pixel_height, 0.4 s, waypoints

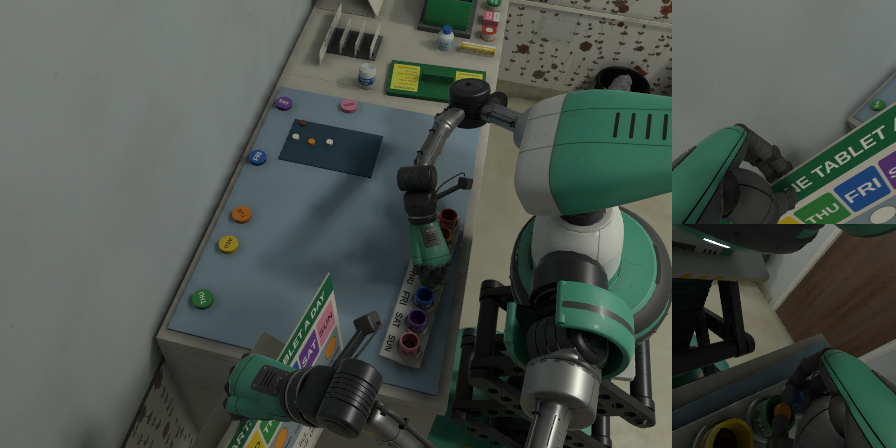R 228 1116 724, 0 100 -1, 30 -1 -95, 6, tips 18 32 107, 19 59 109, 6 45 63, -10 43 56, -22 42 51. L -81 808 324, -13 99 6, 89 14 -43, 0, tips 14 -39 124, 23 -53 125, 5 -53 124, -10 -43 56, -22 -42 51. Base. Camera 1172, 2 79 61, 100 -2 0

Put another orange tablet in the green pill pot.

R431273056500500500504t500497500i500503500m500500500r500500500l500500500 L260397366500500500500t500489496i500506497m500507496r500500500l500500500 B500500500
